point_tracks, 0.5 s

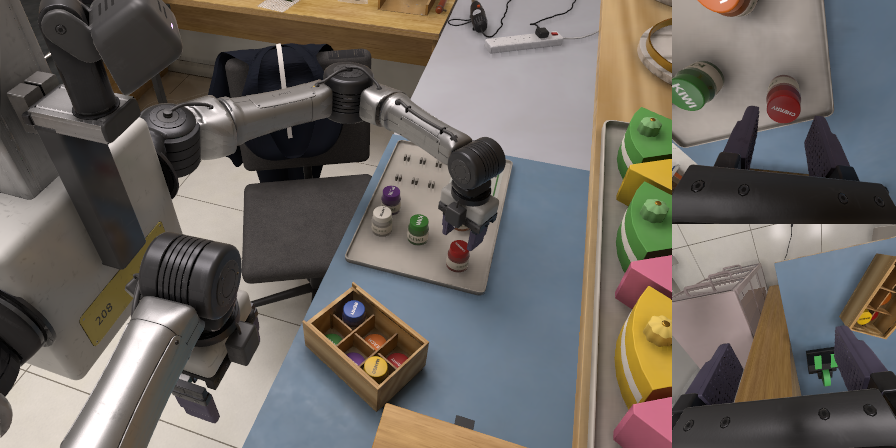R -131 170 646, 3 70 71, 34 -67 66, 94. L 245 18 1070, 3 70 71, 68 50 -53, 49. Camera 877, -3 -70 -71
0: (202.4, 307.5, 0.561)
1: (198.2, 412.8, 0.608)
2: (244.7, 329.8, 0.683)
10: (470.9, 185.6, 0.985)
11: (476.5, 241.6, 1.052)
12: (447.9, 223.3, 1.089)

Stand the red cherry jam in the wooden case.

0: (202.4, 307.4, 0.561)
1: (198.1, 412.7, 0.608)
2: (244.6, 329.7, 0.683)
10: (468.5, 197.4, 1.005)
11: (474.2, 251.6, 1.072)
12: (446.1, 233.3, 1.108)
